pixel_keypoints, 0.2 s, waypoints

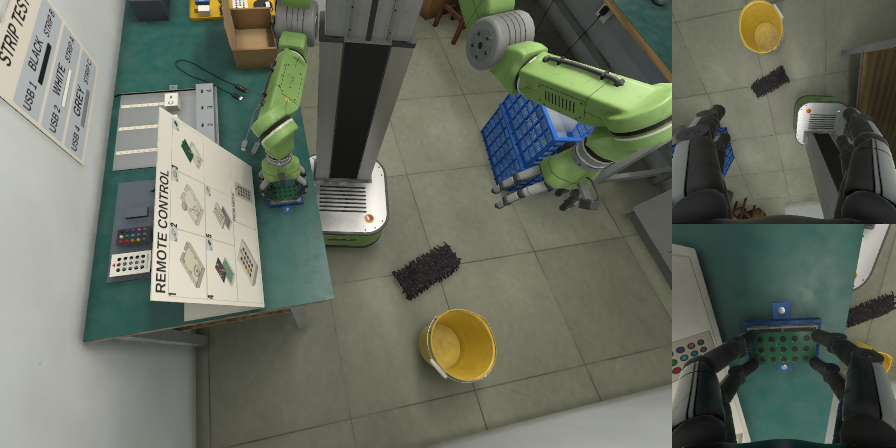R -144 -99 863, -7 40 92, 98 -12 13, 61, tips 18 -38 147, 18 39 147, -18 39 147, -18 -40 147. L 434 -58 681, -8 39 92, -100 -3 -7, 126, tips 18 74 147, 18 -74 147, -18 -74 147, -18 74 147. Base. Camera 1584, 8 -40 -92

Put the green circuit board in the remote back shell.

R444413510437451510460447508t500510499i500485498m500485498r500516498 L735415500 B500500501
